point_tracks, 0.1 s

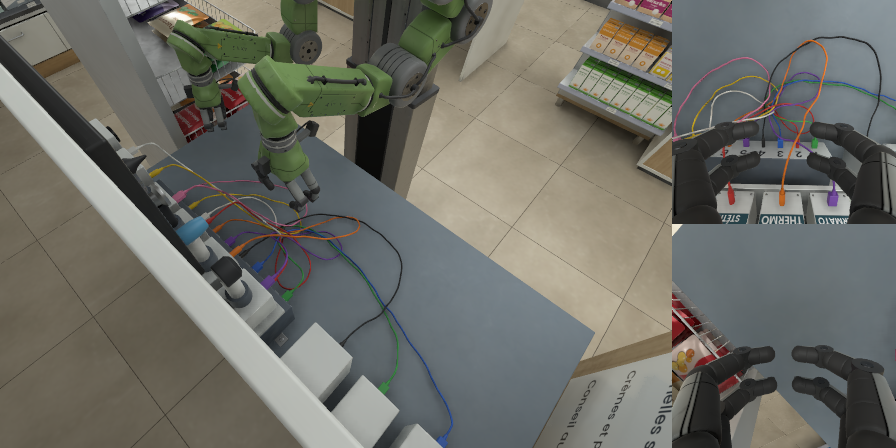R -345 -295 1055, -1 52 86, 21 84 -51, 15, tips 19 -16 130, 18 16 130, -18 16 131, -18 -16 131. L -97 -64 742, -1 52 85, 73 59 -35, 50, tips 19 33 132, 18 -33 132, -18 -33 132, -18 33 132. Base. Camera 821, 1 -52 -85
0: (204.9, 88.2, 0.952)
1: (217.0, 118.4, 1.064)
2: (217.5, 126.8, 1.046)
3: (0.019, -0.016, 0.130)
4: (0.018, 0.016, 0.130)
5: (-0.018, 0.016, 0.131)
6: (-0.018, -0.016, 0.131)
10: (280.8, 151.9, 0.640)
11: (299.6, 201.4, 0.730)
12: (276.4, 182.7, 0.754)
13: (0.019, 0.033, 0.132)
14: (0.018, -0.033, 0.132)
15: (-0.018, -0.033, 0.132)
16: (-0.018, 0.033, 0.132)
base: (0.000, 0.000, 0.000)

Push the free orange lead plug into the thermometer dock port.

done
